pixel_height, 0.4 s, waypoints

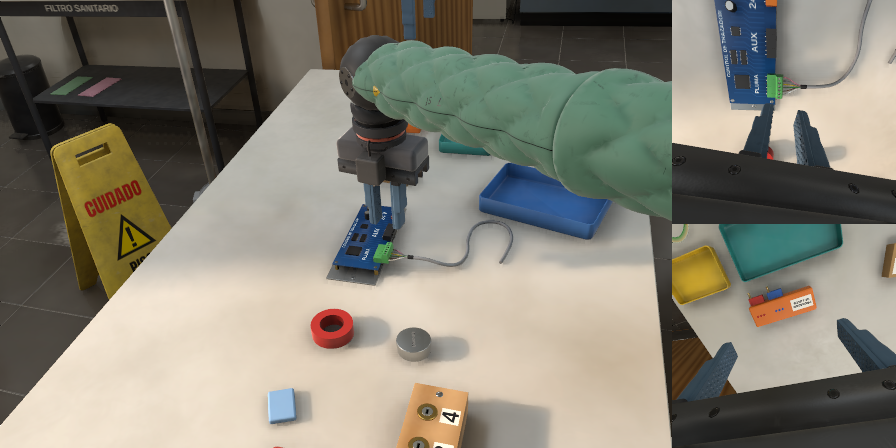R 117 403 1207, 0 100 0, -40 0 -92, 110. L 19 510 733, 1 100 -1, 87 -1 -49, 24. Camera 607, -6 58 82, 99 10 0

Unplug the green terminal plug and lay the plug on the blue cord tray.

R419020205500500500500 L384222076500479500500
